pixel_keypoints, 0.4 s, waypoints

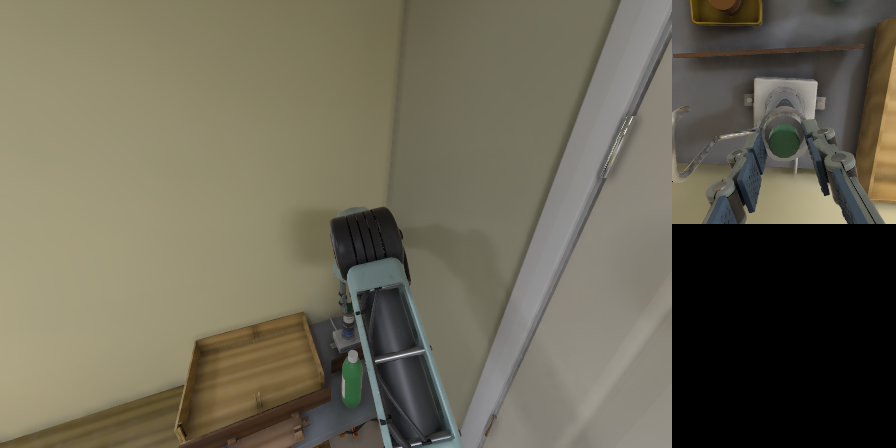R 47 276 782, 0 92 39, -78 25 -58, 38. Base. Camera 741, 0 -92 -38

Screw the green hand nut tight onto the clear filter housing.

R513574499512608511512626486 B500500500
